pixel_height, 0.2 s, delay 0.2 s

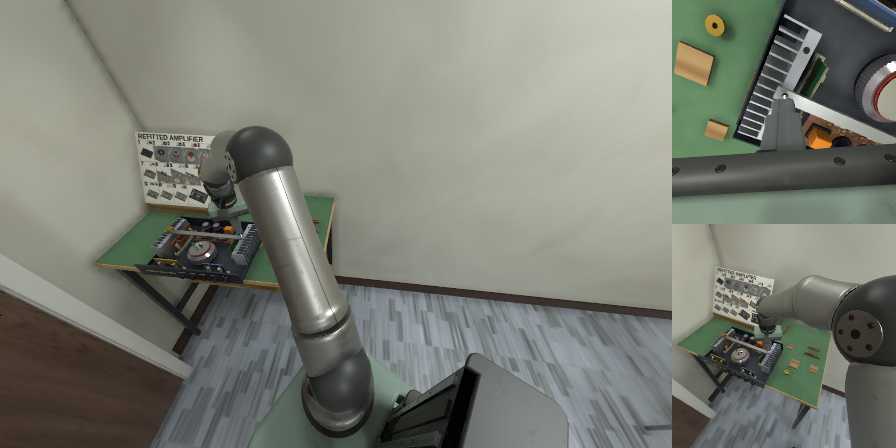R -341 563 546, 1 100 -1, -92 0 -39, 0. Camera 688, 0 70 71, 100 0 0

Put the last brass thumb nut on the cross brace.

R257233128501501501544
